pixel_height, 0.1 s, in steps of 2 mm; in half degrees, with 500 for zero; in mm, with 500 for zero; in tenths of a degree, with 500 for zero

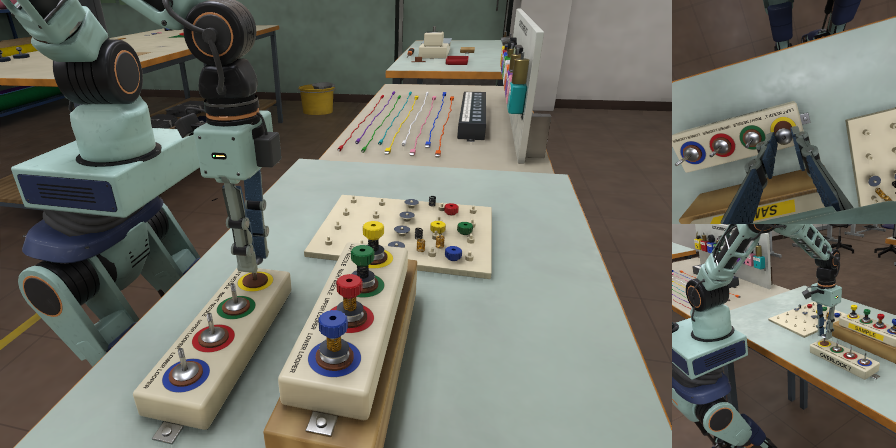R -126 330 573, 1 100 0, 26 0 97, 27. Base. Camera 1277, -2 46 89, 100 3 0

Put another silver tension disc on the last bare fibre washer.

R252251472500500500496 B500500500
